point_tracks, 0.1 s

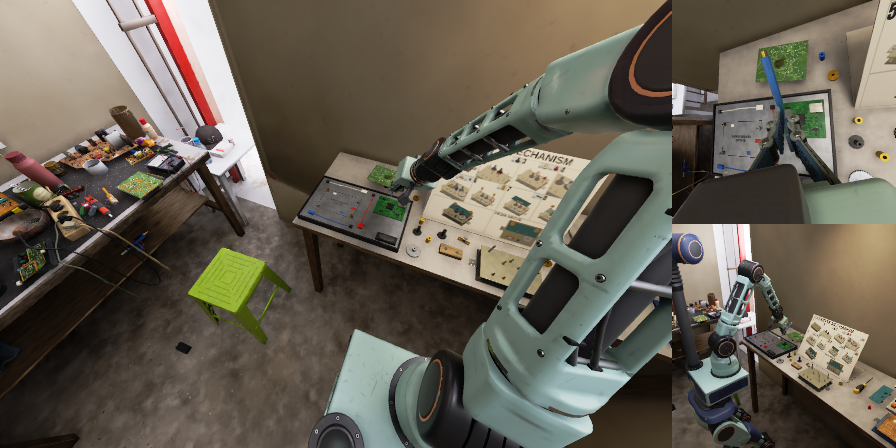R 199 -123 748, -10 5 99, 95 29 8, 3. Base. Camera 1462, 0 -60 -80
0: (410.3, 177.1, 0.628)
1: (391.4, 185.1, 0.747)
2: (398.0, 187.2, 0.748)
base: (0.000, 0.000, 0.000)

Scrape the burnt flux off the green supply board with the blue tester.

0: (396.5, 171.3, 0.663)
1: (381.3, 178.9, 0.782)
2: (386.8, 179.9, 0.783)
